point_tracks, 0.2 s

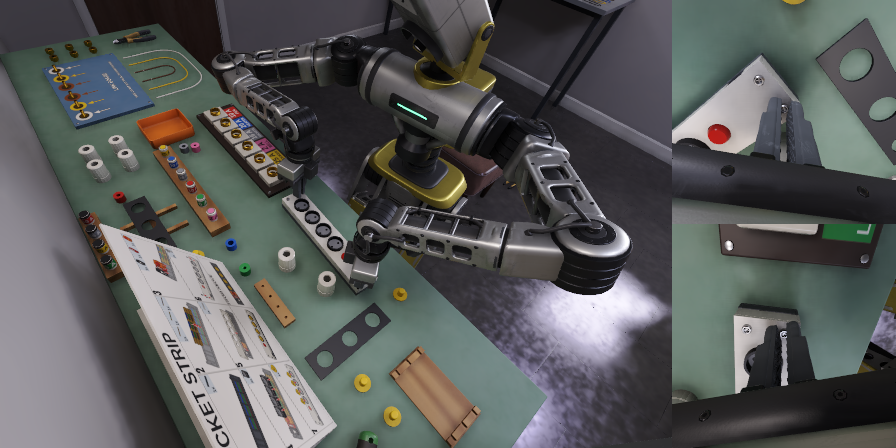R -97 -87 882, -9 61 79, 53 -64 56, 7. L 53 123 737, -9 61 78, -24 75 -62, 7. Base. Camera 696, 9 -61 -79
0: (298.4, 154.8, 0.787)
1: (294.9, 193.0, 0.874)
2: (301.1, 186.9, 0.889)
10: (368.6, 248.8, 0.643)
11: (358.0, 284.4, 0.728)
12: (360.4, 273.8, 0.745)
base: (0.000, 0.000, 0.000)

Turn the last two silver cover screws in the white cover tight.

0: (298.4, 154.8, 0.787)
1: (293.1, 194.7, 0.870)
2: (302.7, 185.3, 0.894)
10: (368.5, 249.7, 0.642)
11: (357.4, 288.0, 0.724)
12: (361.3, 271.5, 0.750)
